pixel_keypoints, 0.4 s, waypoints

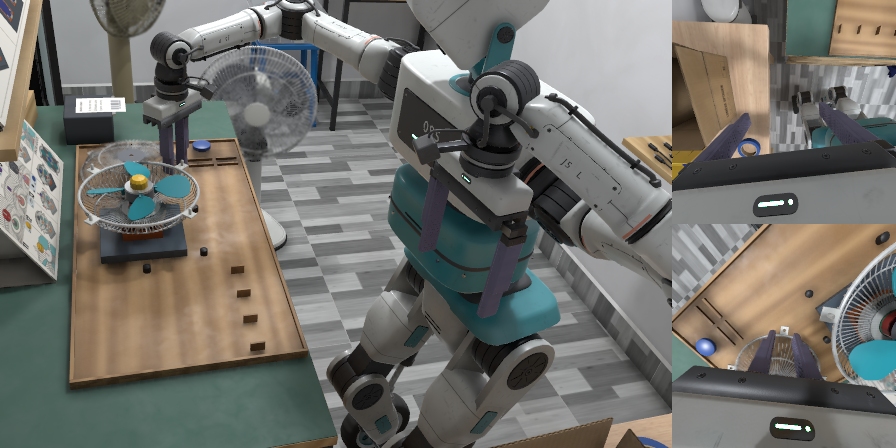R -348 -129 1483, -10 81 58, -48 47 -74, 32. L 159 65 903, -10 81 58, -45 -56 70, 128. Base. Camera 865, 10 -81 -58

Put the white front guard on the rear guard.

R339371522347435520333449521 L639459500 B500500500
